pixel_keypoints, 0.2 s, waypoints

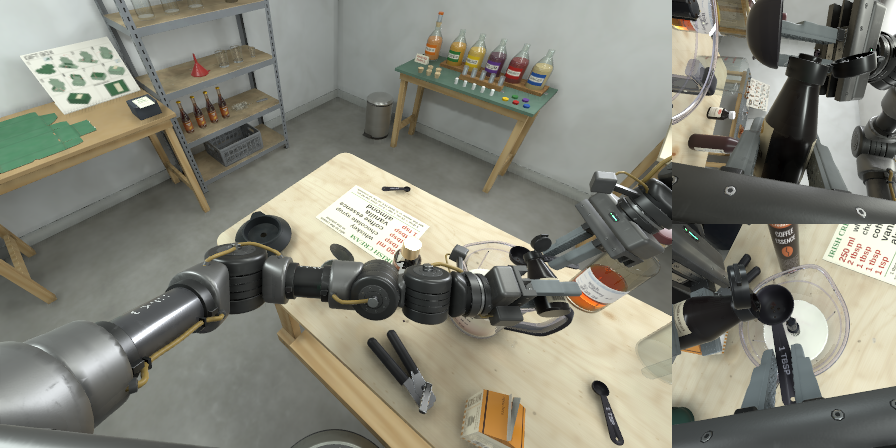R 389 59 517, -47 57 67, 7 -73 68, 17. L 349 111 455, 100 1 -1, 0 -56 -83, 40. Base. Head 5 49. Camera 692, 0 -66 -75

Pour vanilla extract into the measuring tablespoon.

R794489500720559503713538496 L645603495733593503712613488 B500500500
